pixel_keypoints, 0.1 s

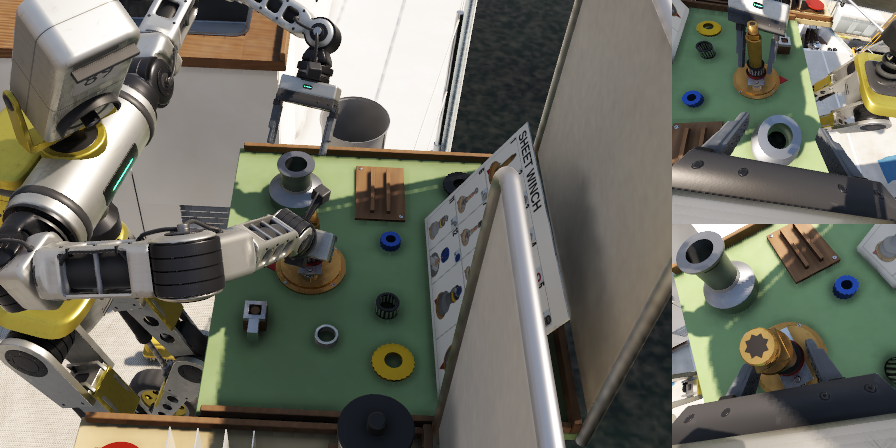R -45 41 1482, 15 13 98, 95 25 -18, 59. L -74 -153 1546, -24 97 6, -95 -24 18, 92. Base. Camera 1184, 3 -67 -74

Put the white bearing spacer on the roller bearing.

R462520498455523498495539498 L475287500 B500500500
